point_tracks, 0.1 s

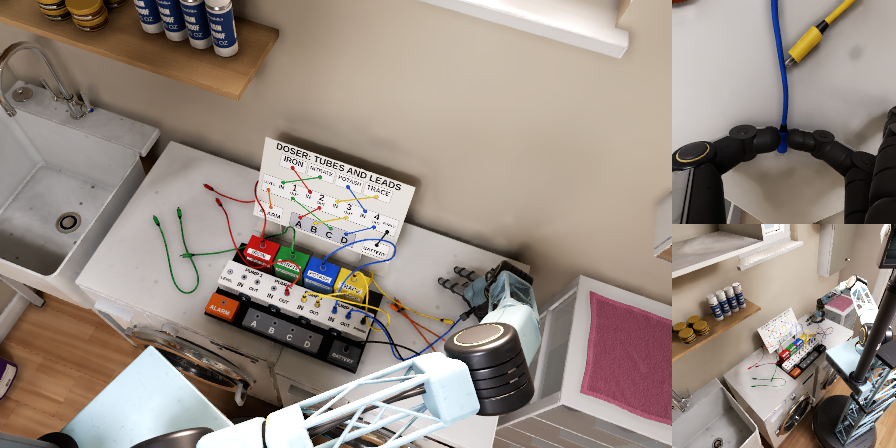R 397 245 1478, -6 38 92, -54 -79 29, 5, tips 0 -16 158, 30 115 165, 0 12 160, -30 117 163. Base. Camera 1401, 5 -48 -88
0: (486.7, 297.7, 1.368)
1: (475.5, 311.7, 1.475)
2: (470.2, 304.6, 1.482)
3: (0.000, -0.016, 0.158)
4: (0.030, 0.115, 0.165)
5: (0.000, 0.012, 0.160)
6: (-0.030, 0.117, 0.163)
base: (0.000, 0.000, 0.000)

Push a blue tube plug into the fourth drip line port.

0: (486.5, 297.8, 1.368)
1: (475.5, 312.1, 1.475)
2: (469.8, 304.3, 1.483)
4: (0.030, 0.116, 0.165)
5: (0.000, 0.013, 0.160)
6: (-0.030, 0.117, 0.164)
